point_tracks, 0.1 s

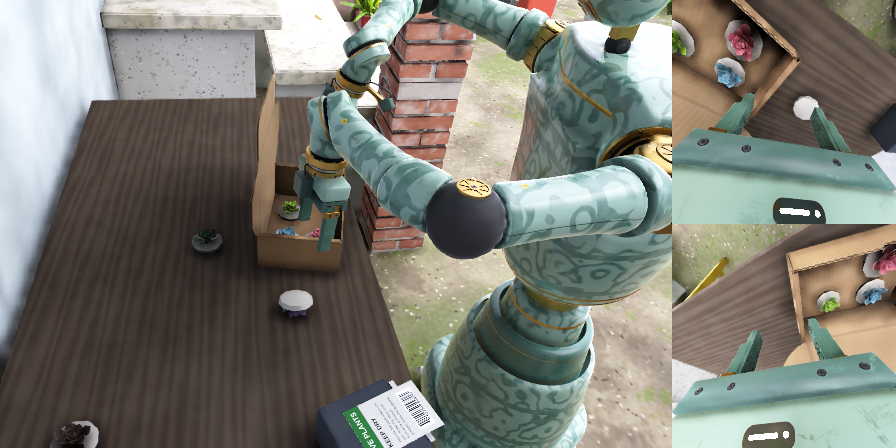R -23 -183 1126, -39 70 59, -3 64 -77, 65. L -38 8 924, -17 81 56, 40 58 -71, 79. Base. Camera 721, 8 -76 -64
0: (346.7, 89.3, 1.054)
1: (325.0, 127.4, 1.159)
2: (323.2, 147.7, 1.093)
10: (323.9, 168.5, 0.857)
11: (324.2, 245.0, 0.889)
12: (302.9, 211.9, 0.959)
base: (0.000, 0.000, 0.000)

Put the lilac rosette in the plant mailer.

0: (346.8, 89.3, 1.054)
1: (325.0, 127.4, 1.159)
2: (323.2, 147.7, 1.093)
10: (320.1, 181.0, 0.837)
11: (324.4, 259.0, 0.868)
12: (294.4, 226.8, 0.933)
